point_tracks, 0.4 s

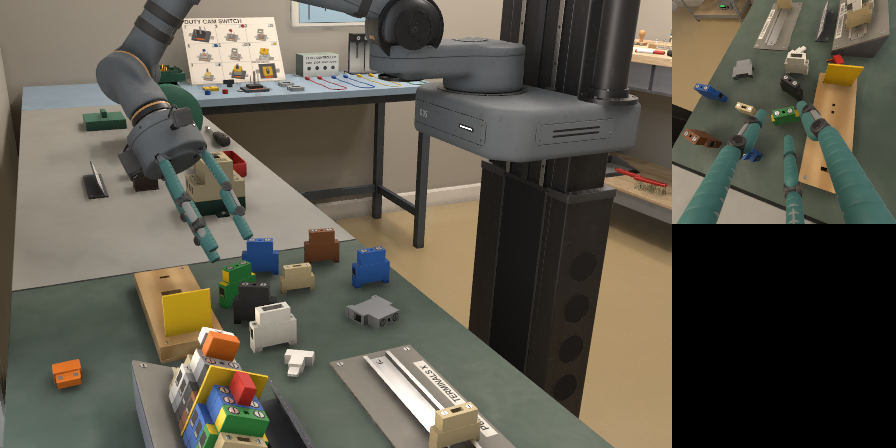R -162 25 950, 50 84 -19, -31 -3 -95, 56. Base. Camera 437, 1 -94 -35
0: (181.8, 170.5, 0.973)
1: (233.1, 240.5, 0.986)
2: (207.7, 240.5, 0.914)
base: (0.000, 0.000, 0.000)

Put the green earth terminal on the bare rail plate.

0: (186.4, 186.9, 0.977)
1: (237.4, 256.5, 0.990)
2: (211.9, 257.7, 0.918)
